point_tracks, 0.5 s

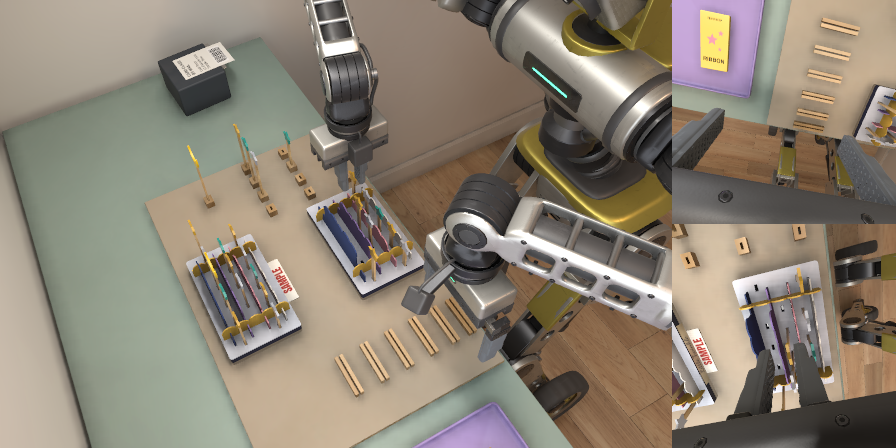R 25 -74 1010, 6 60 80, 88 -41 24, 20. L 155 112 778, 5 59 80, -46 -70 55, 110. Base. Camera 920, -6 -60 -80
0: (347.6, 124.5, 0.914)
1: (339.7, 182.6, 1.005)
2: (361.2, 173.0, 1.015)
10: (469.8, 260.3, 0.681)
11: (430.0, 274.0, 0.813)
12: (488.9, 354.5, 0.742)
base: (0.000, 0.000, 0.000)

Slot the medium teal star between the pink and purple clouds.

0: (301.8, 84.5, 0.971)
1: (298.0, 142.6, 1.063)
2: (318.8, 134.0, 1.073)
10: (469.6, 259.9, 0.682)
11: (429.9, 273.7, 0.814)
12: (488.7, 354.0, 0.742)
